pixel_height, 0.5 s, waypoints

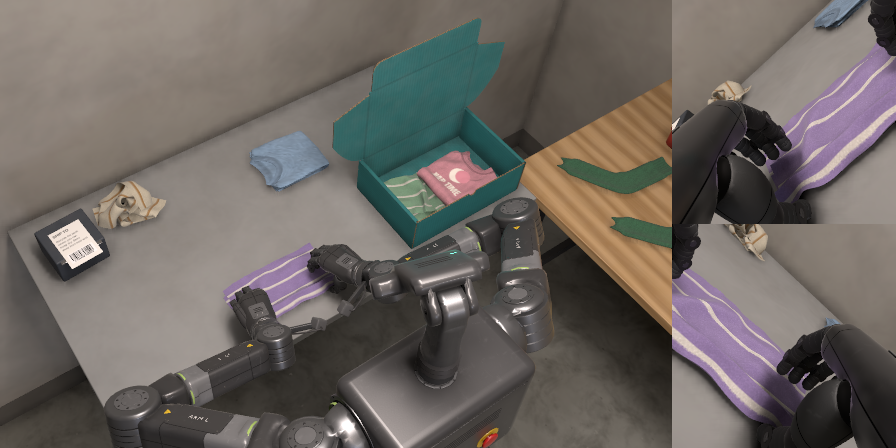R 23 1532 993, -25 94 23, -69 -34 64, 49, tips 15 14 124, 21 79 125, 4 78 125, -13 79 122, -28 80 110. L -120 1531 894, -13 94 32, 37 34 -86, 49, tips 15 -14 124, 21 -79 125, 4 -78 125, -12 -79 121, -28 -80 110. Base. Camera 1560, 3 80 60, 100 -3 0

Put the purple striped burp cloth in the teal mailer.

R325279034488498486499t500500500i500500500m500501500r500500500l500501500 L259316035483501494499t500500500i500500499m500500500r500500500l500500500 B500500500
